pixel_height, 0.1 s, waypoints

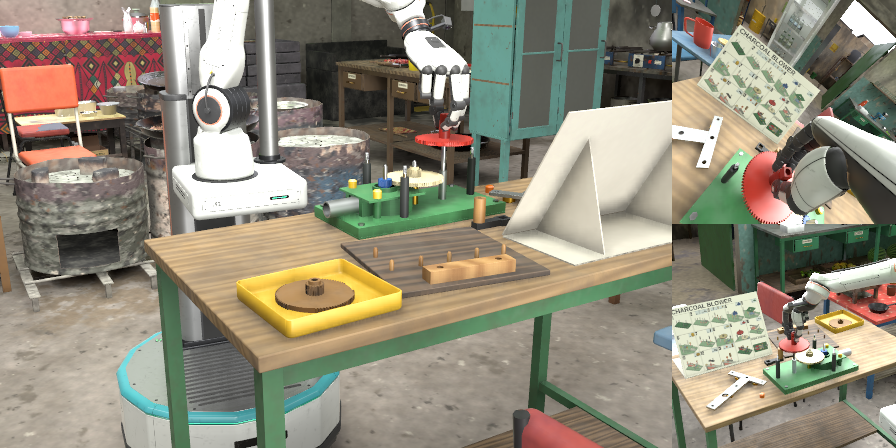R 231 268 1612, 1 100 -3, 49 -3 -87, 11, tips 21 49 176, 34 80 178, 9 84 178, -14 61 80, -31 59 72. Base. Camera 440, 0 29 96, 100 1 0

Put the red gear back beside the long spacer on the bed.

R444133144500500500489t502521493i497488496m500490496r500500500l501500500 B500500500
